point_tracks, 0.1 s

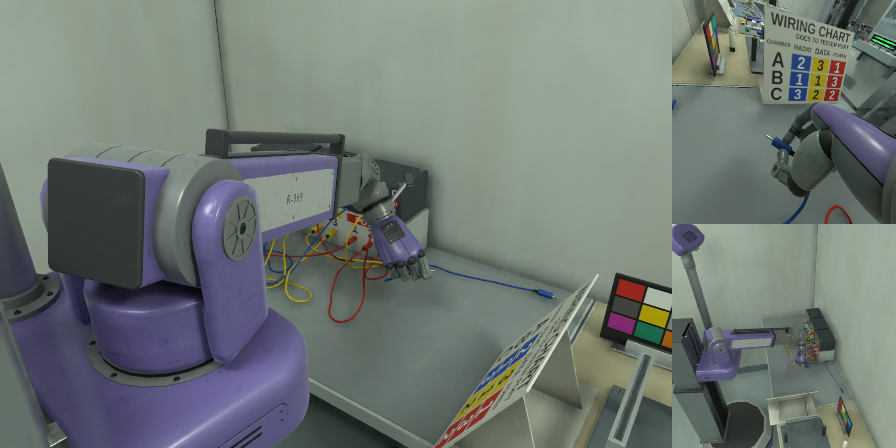R 162 102 1048, 36 75 56, 31 47 -83, 0, tips 18 36 104, 20 58 103, 7 32 70, -8 29 64, -17 31 57. Base. Camera 1423, -2 -89 -46
0: (400.6, 229.7, 0.981)
1: (416.6, 272.9, 1.056)
2: (421.1, 278.5, 1.040)
3: (0.018, 0.036, 0.104)
4: (0.020, 0.058, 0.103)
5: (0.007, 0.032, 0.070)
6: (-0.008, 0.029, 0.064)
7: (-0.017, 0.031, 0.057)
base: (0.000, 0.000, 0.000)

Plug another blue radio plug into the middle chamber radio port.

0: (367.3, 230.8, 0.974)
1: (384.8, 273.8, 1.051)
2: (389.5, 279.3, 1.034)
3: (0.019, 0.044, 0.101)
4: (0.020, 0.051, 0.099)
5: (0.007, 0.032, 0.071)
6: (-0.008, 0.029, 0.063)
7: (-0.016, 0.031, 0.058)
